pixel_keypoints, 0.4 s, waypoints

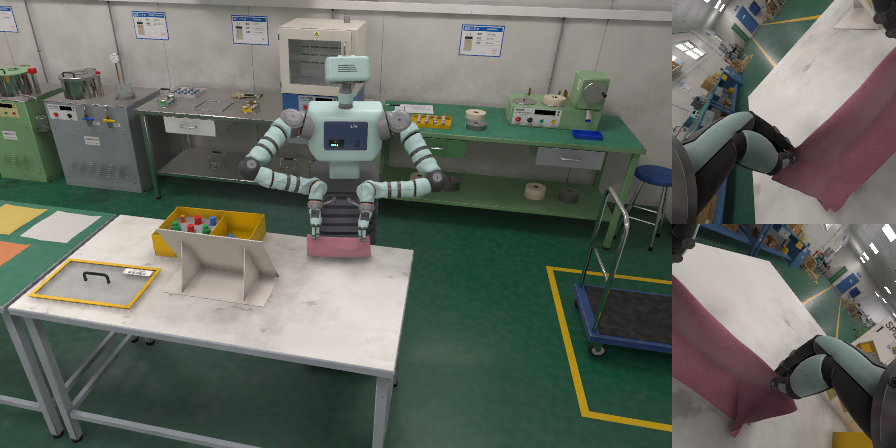R -80 51 2143, -1 86 50, -10 50 -86, 0, tips 12 34 104, 17 46 105, 4 47 105. L 109 61 2126, 0 86 51, 10 -51 86, 0, tips 13 -36 103, 17 -45 105, 4 -44 104. Base. Camera 1232, 1 -87 -50

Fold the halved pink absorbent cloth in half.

R479493496479529496479532496t505530483i500480489m500489494 L525498496524532496524536496t504472484i499520490m500508496 B500500500
